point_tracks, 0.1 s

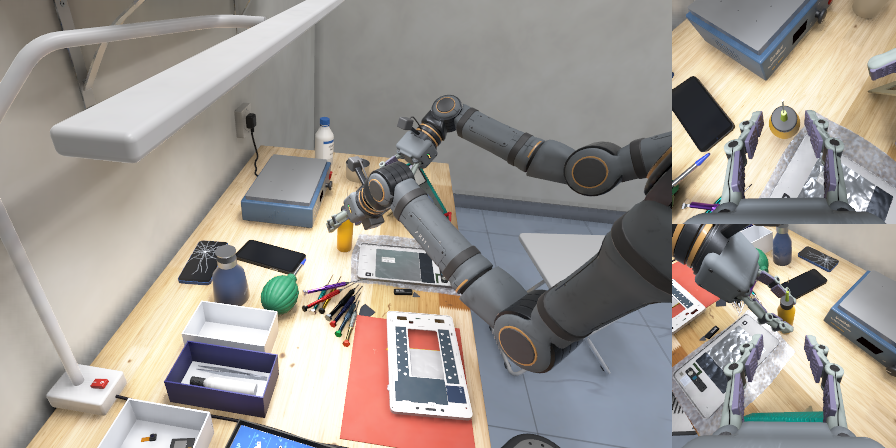R 104 -78 958, -66 75 -2, -56 -48 68, 56. L 21 -4 948, -34 29 90, 88 -23 41, 56. Camera 1344, 4 -83 -55
0: (415.7, 148.6, 0.961)
1: (391.9, 195.6, 0.933)
2: (370.6, 181.5, 0.984)
10: (366.0, 203.5, 0.841)
11: (359.0, 217.6, 0.964)
12: (329.4, 225.3, 0.933)

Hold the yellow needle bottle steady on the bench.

0: (414.4, 149.2, 0.961)
1: (390.6, 196.2, 0.933)
2: (369.3, 182.1, 0.984)
10: (360.6, 176.4, 0.836)
11: (359.7, 206.3, 0.949)
12: (329.7, 213.8, 0.918)
